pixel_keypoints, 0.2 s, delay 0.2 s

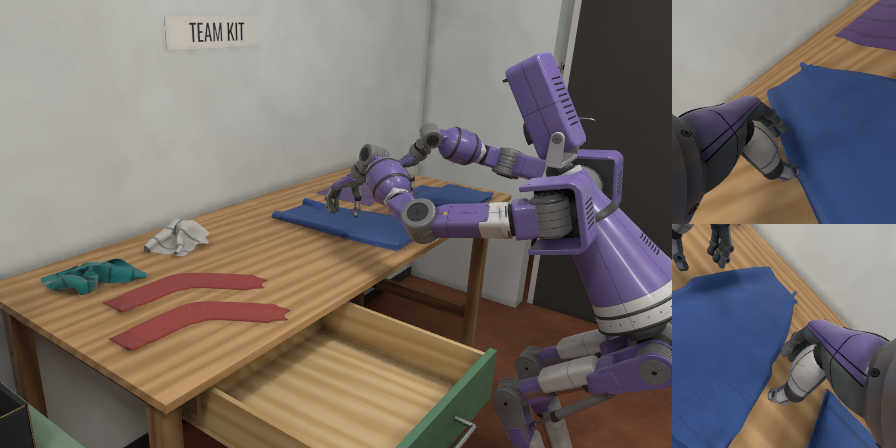R 220 -109 2013, 6 94 32, -93 -7 37, 57, tips 15 11 125, 21 83 125, 4 83 126, -13 84 121. L 30 -42 1857, -3 94 35, 81 22 -53, 57, tips 15 -11 124, 21 -83 125, 4 -83 125, -13 -83 121. Base. Camera 1491, 3 -94 -35

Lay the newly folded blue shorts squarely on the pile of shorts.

R543419503552473500530466508t500500500i500500500m500500500r500500500 L508439509519497508496489510t500500500i500500500m500500500r500500500 B500500500
